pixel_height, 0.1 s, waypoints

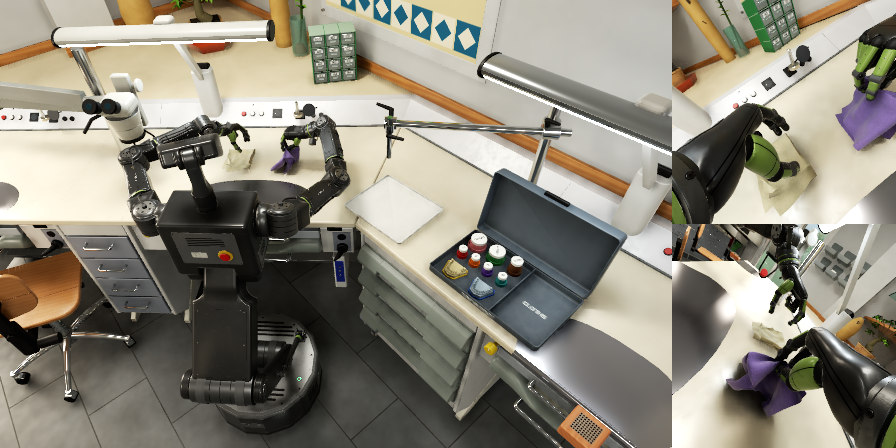R -281 1140 1582, -42 90 11, -87 -44 22, 0, tips 18 47 121, 25 59 125, 2 50 122, -10 43 56, -22 41 51. L -473 1120 1605, 29 96 4, -32 14 -94, 52, tips 15 -14 125, 24 -80 126, 6 -81 125, -10 -40 66, -22 -39 59. Base. Camera 1235, -4 71 70, 100 6 0

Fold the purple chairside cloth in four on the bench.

R289150089499500499500t502525486i496482492m503491494r500500500l500500500 L242143115500500500500t500500500i500500500m500500500r500500500l500500500 B500500500
